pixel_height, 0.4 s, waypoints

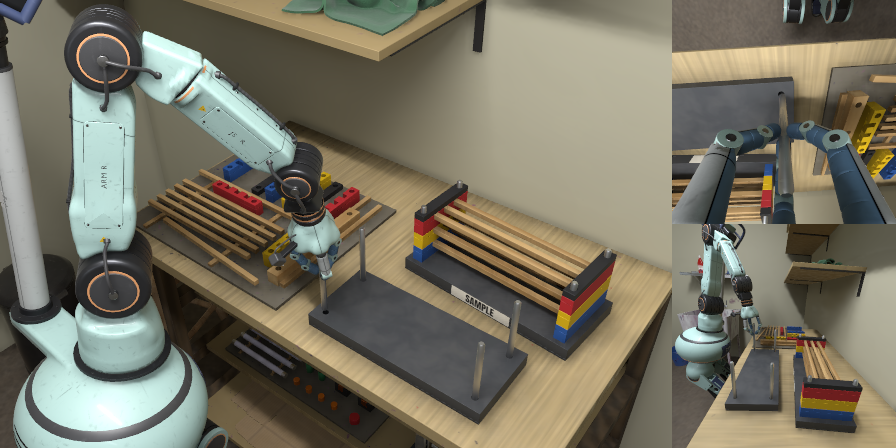R -62 887 1003, 10 98 16, -30 -13 95, 8, tips 0 -12 145, 11 6 145, -10 5 145. Base. Camera 1033, -2 61 79, 100 4 0

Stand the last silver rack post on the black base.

R322273134499500499492t500505497i494495496m506497497 B500500500
